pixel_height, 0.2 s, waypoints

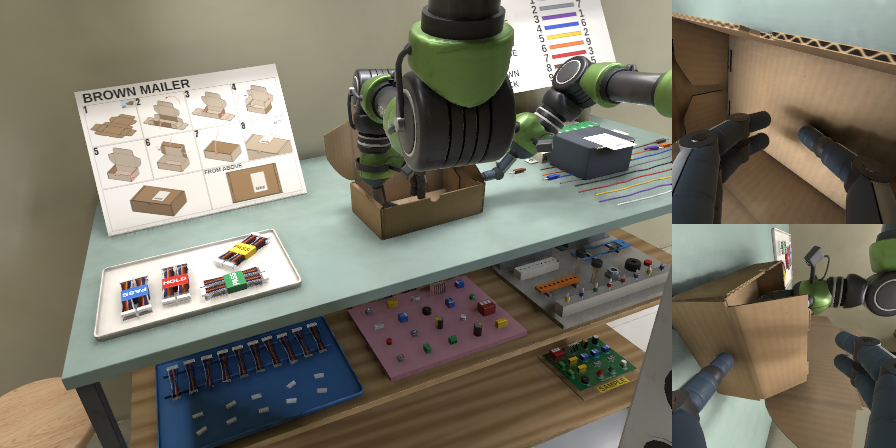R 234 338 891, -97 20 -13, -19 -98 -8, 95, tips 0 -57 145, 12 55 147, -12 55 147. L 111 413 861, 48 83 28, -72 56 -41, 26, tips 0 22 145, 12 -21 146, -12 -21 147. Base. Camera 443, -4 47 88, 100 8 0

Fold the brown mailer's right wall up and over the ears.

R469154103500500500487t500509500i500492500m500491500 L408203022499500499520t500521503i500500500m500501500
